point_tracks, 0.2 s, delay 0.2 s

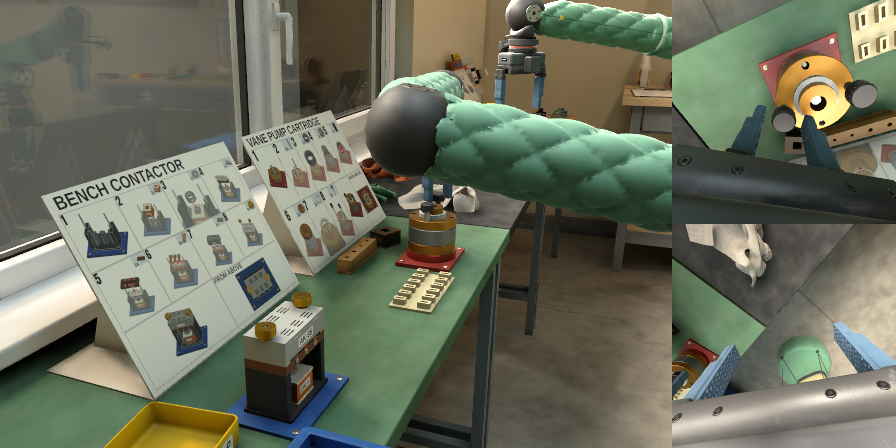R 441 -289 1544, 1 96 29, 87 -15 47, 110. L 213 -63 1333, 0 95 30, -84 17 -51, 42. Camera 474, -1 -95 -30
0: (521.4, 51.9, 1.508)
1: (497.3, 105.1, 1.513)
2: (537.0, 101.7, 1.574)
10: (439.5, 135.6, 1.297)
11: (425.4, 195.1, 1.317)
12: (448.3, 190.8, 1.349)

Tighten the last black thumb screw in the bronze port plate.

0: (521.4, 51.9, 1.508)
1: (497.4, 105.1, 1.513)
2: (537.0, 101.6, 1.574)
10: (442.5, 117.6, 1.273)
11: (424.9, 180.8, 1.274)
12: (454.5, 172.3, 1.344)
